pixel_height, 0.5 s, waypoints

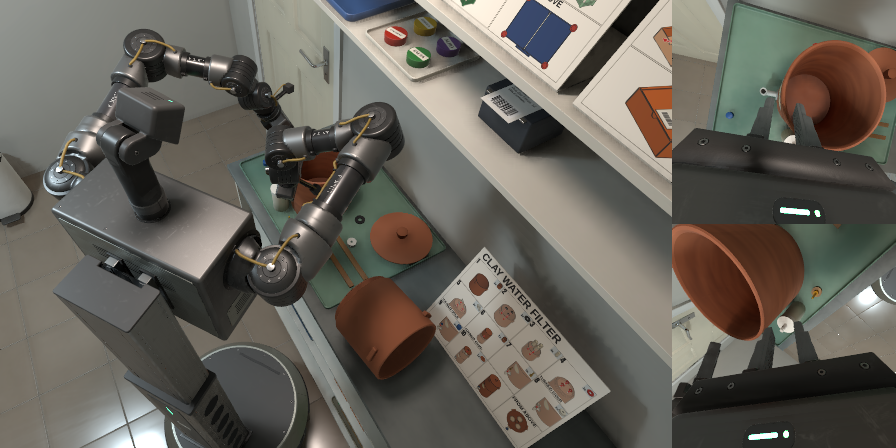R -115 1085 915, 1 87 49, -23 48 -85, 28. L -123 1063 1108, 43 87 23, 48 0 -88, 28. Base. Camera 1317, 1 81 58, 100 -1 0

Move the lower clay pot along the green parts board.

R319174252460447428500 L296134240501500499500 B500500500
